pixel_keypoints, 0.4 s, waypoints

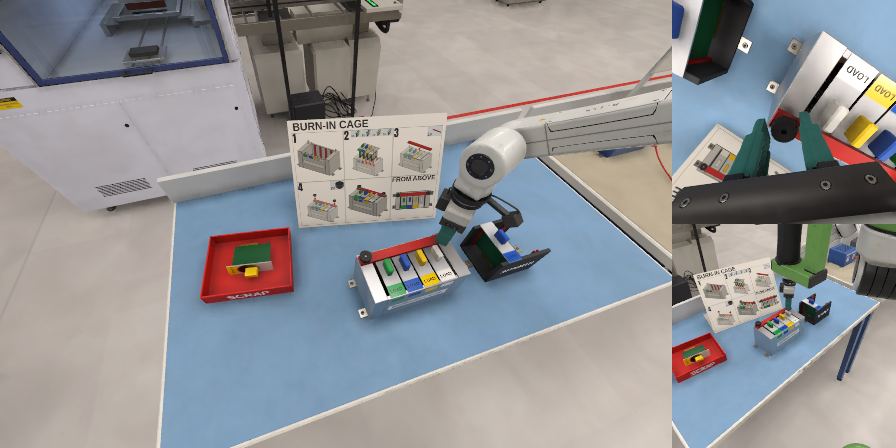R 257 21 615, 0 59 81, -54 68 -50, 35. Base. Camera 649, 0 -59 -81

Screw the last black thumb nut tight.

R628462499603498503612528495 B500500500
